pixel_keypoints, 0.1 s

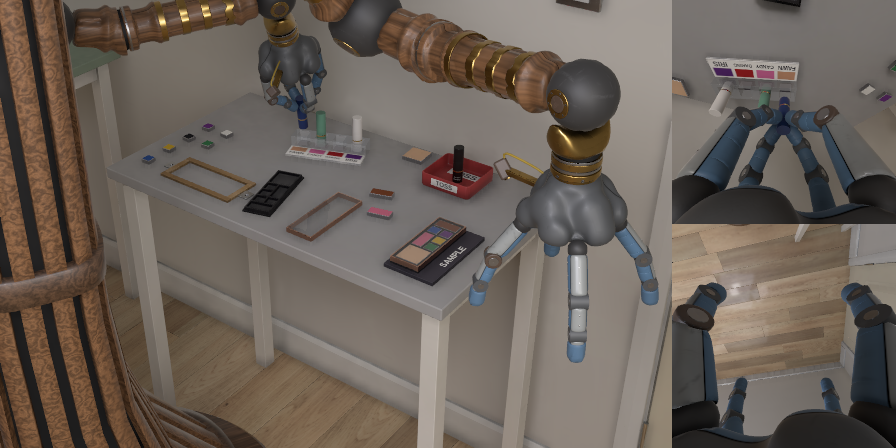R 293 90 1303, 4 84 54, 100 -1 -6, 195, tips 0 -110 179, 109 0 179, 0 109 179, -109 0 179. L -74 -255 2084, 14 58 81, -84 50 -21, 13, tips 0 16 178, 17 0 179, 1 -17 178, -16 0 177. Camera 1017, -2 -84 -54

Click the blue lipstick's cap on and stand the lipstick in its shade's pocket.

R731485500 L453256501459320502467314500t500472480i458500467m500541468r539500469
